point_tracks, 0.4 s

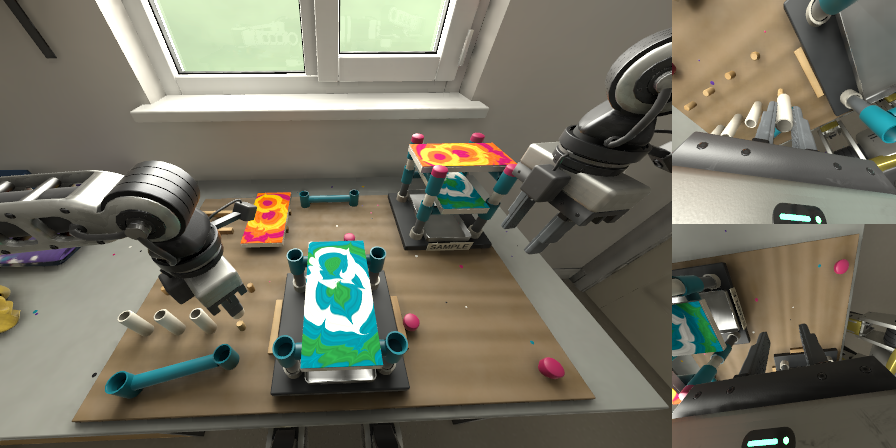R 288 14 345, 0 71 70, 14 70 -70, 42. L -173 126 363, 0 71 71, 72 49 -49, 20. Base. Head -2 45. Camera 463, 0 -71 -71
0: (582.9, 162.0, 0.260)
1: (508.6, 218.7, 0.366)
2: (537.9, 247.9, 0.323)
10: (196.2, 256.0, 0.279)
11: (234.9, 309.0, 0.354)
12: (222.7, 292.8, 0.373)
base: (0.000, 0.000, 0.000)
head: (-0.037, 0.784)

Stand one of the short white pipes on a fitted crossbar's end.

0: (583.0, 162.0, 0.261)
1: (508.6, 218.7, 0.367)
2: (537.9, 247.9, 0.323)
10: (237.1, 206.0, 0.249)
11: (265.8, 271.6, 0.328)
12: (258.2, 263.7, 0.338)
